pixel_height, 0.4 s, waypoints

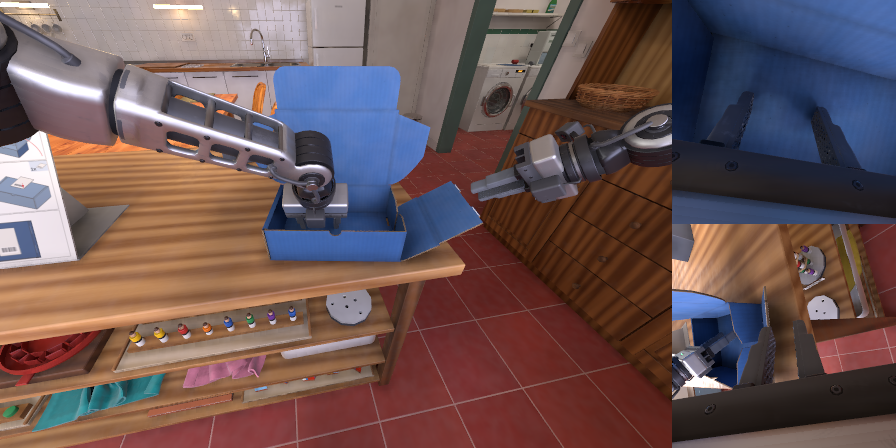R 282 232 404, -60 65 48, 77 63 10, 20. L -35 314 410, 0 88 48, 100 0 0, 60. Base. Head 0 38. Camera 332, 0 61 79, 100 0 0

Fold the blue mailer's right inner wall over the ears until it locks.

R475199075498513507500 L319225008498500500500 B500500500
